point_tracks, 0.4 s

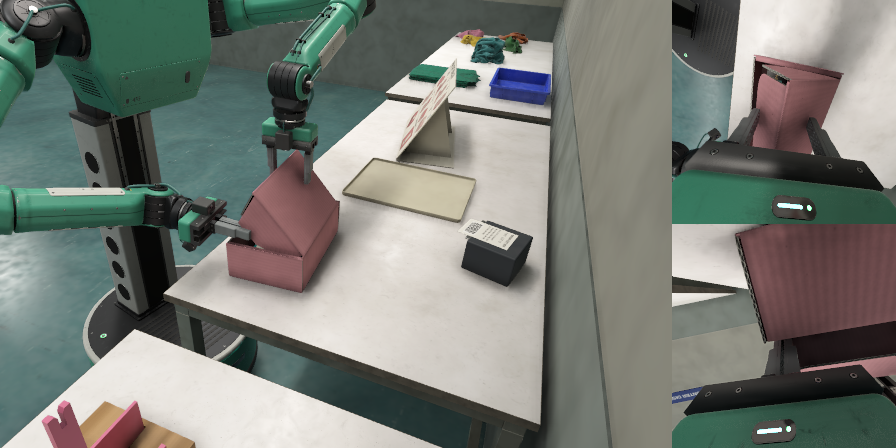R -180 17 929, 95 26 -19, 30 -50 82, 2. L -102 -110 1034, -5 85 53, 96 19 -22, 70. Base. Camera 1422, 5 -85 -52
0: (192.4, 216.0, 0.951)
1: (242.9, 234.3, 0.919)
2: (247.9, 228.6, 0.938)
10: (289.0, 122.4, 0.971)
11: (308.3, 177.3, 1.025)
12: (270.7, 170.7, 1.044)
base: (0.000, 0.000, 0.000)

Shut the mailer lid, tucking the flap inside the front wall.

0: (170.4, 212.1, 0.951)
1: (218.6, 231.3, 0.914)
2: (227.1, 222.5, 0.941)
10: (288.8, 123.8, 0.973)
11: (306.8, 178.3, 1.028)
12: (271.7, 172.1, 1.046)
